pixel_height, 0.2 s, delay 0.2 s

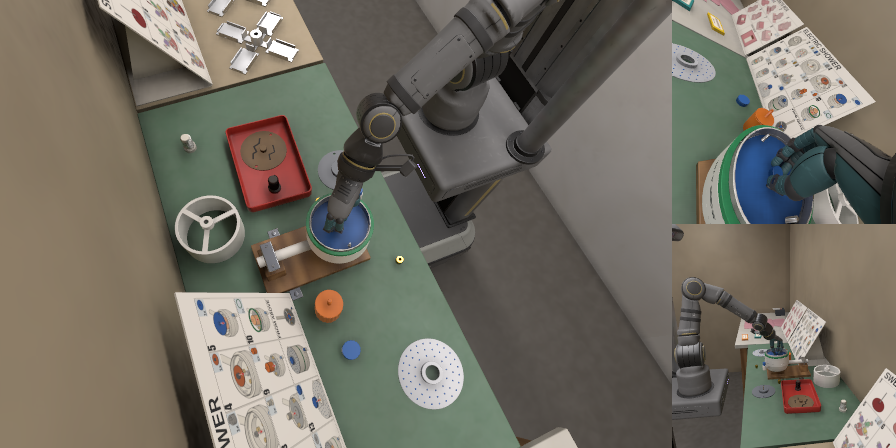R 46 678 284, -1 100 -2, -54 -2 -84, 9, tips 13 28 105, 20 50 106, 5 50 105. Base. Camera 804, 5 92 38, 100 -5 0

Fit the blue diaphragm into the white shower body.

R340219136500500500509t500495500i500505500m500505500 B500500500
